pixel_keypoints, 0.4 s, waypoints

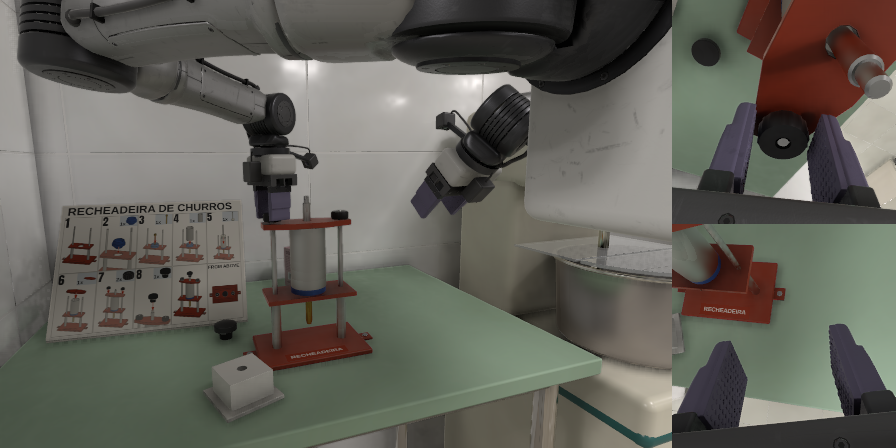R 168 -34 649, -38 61 69, 83 -10 54, 60. L -116 -21 713, 2 99 15, 61 11 -79, 39. Base. Camera 1174, -1 -99 -15

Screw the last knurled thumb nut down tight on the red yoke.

R645389500 L433383500444483511429480490
